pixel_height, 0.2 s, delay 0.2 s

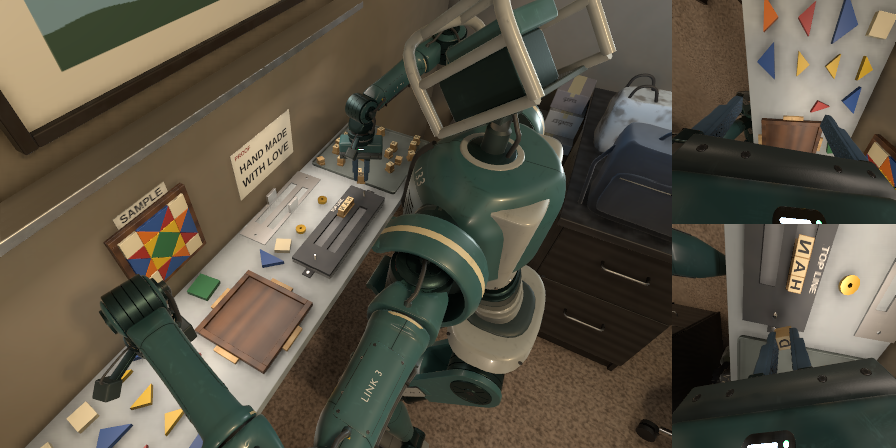R 65 723 859, 4 100 -1, -99 4 9, 17. L -256 638 265, -1 100 0, -77 -1 63, 110. Base. Camera 802, -1 73 68, 100 1 0

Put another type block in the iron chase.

R344195074498535493492 L181372164 B500500500
